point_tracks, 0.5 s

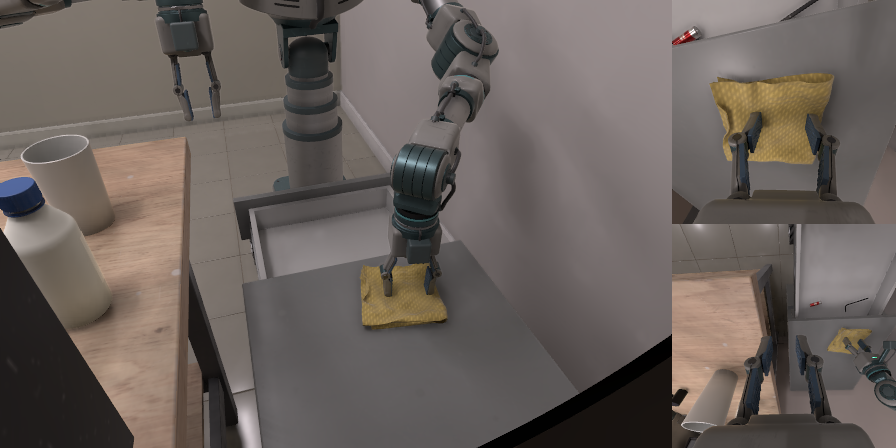R -213 -183 686, 6 87 49, 97 -16 18, 30. L 121 103 720, 3 80 60, 100 -5 2, 56. Camera 1139, -3 -79 -61
0: (183.5, 24.4, 0.627)
1: (184.4, 109.2, 0.681)
2: (216.9, 105.5, 0.690)
10: (413.6, 227.7, 0.647)
11: (430.4, 283.6, 0.720)
12: (384.7, 285.8, 0.719)

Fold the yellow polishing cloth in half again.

0: (183.5, 24.4, 0.627)
1: (184.4, 109.2, 0.681)
2: (216.9, 105.6, 0.690)
10: (412.8, 228.3, 0.650)
11: (429.4, 286.1, 0.719)
12: (383.4, 284.1, 0.725)
